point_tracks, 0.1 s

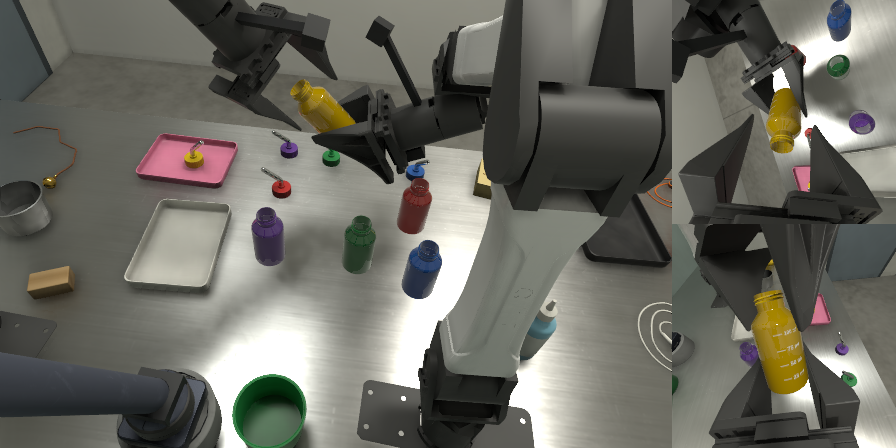R -18 -130 584, -90 20 39, 7 -81 58, 43. L -30 -155 542, 48 37 79, -57 82 -3, 75. Camera 527, 4 -67 -74
0: (408.8, 96.7, 0.538)
1: (319.5, 141.4, 0.566)
2: (323.7, 109.5, 0.603)
10: (248.4, 26.9, 0.447)
11: (288.6, 128.5, 0.540)
12: (332.8, 66.4, 0.543)

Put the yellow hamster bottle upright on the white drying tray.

0: (408.7, 96.8, 0.538)
1: (319.6, 140.1, 0.567)
2: (323.5, 110.6, 0.601)
10: (253.8, 33.9, 0.452)
11: (292.5, 133.4, 0.546)
12: (336.3, 72.4, 0.549)
